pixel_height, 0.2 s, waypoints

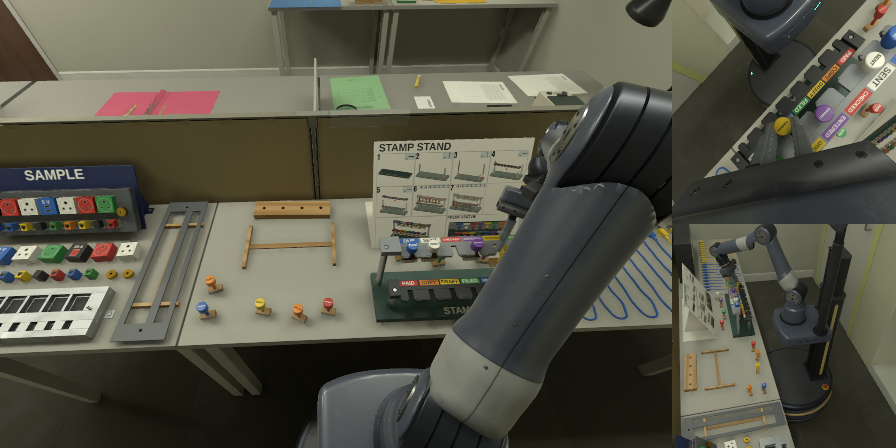R 362 516 366, -24 87 -43, -87 0 49, 22. Head -3 50. Camera 717, 0 77 64, 100 0 0

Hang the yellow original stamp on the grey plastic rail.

R503240199500499500478 E499500
